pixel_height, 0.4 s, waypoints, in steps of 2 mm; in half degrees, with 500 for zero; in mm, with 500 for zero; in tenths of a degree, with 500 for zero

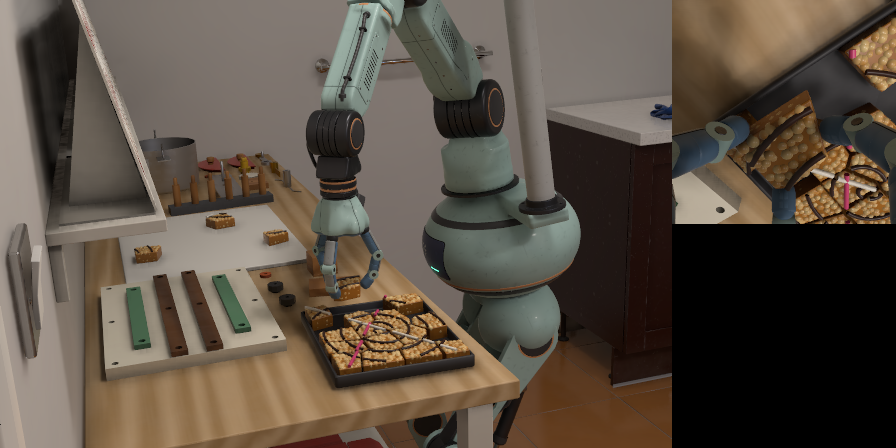R -16 493 1337, 0 100 0, 63 0 -77, 56, tips 0 -35 147, 31 18 146, -32 18 146. Base. Camera 1418, -2 28 96, 100 6 0

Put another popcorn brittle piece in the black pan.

R343287458499501499485t500502499i497499499m503498499 B500500500
